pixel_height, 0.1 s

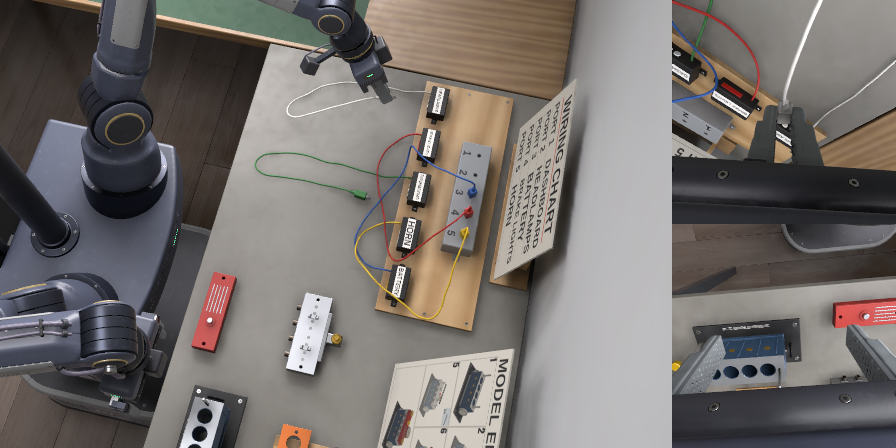R -281 1248 259, 0 100 0, 23 0 97, 110. L 90 1334 787, 41 89 -18, -21 28 94, 12. Base. Camera 1420, 0 93 37, 100 0 0

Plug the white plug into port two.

R145371172 L400096112476474519488 B500500500
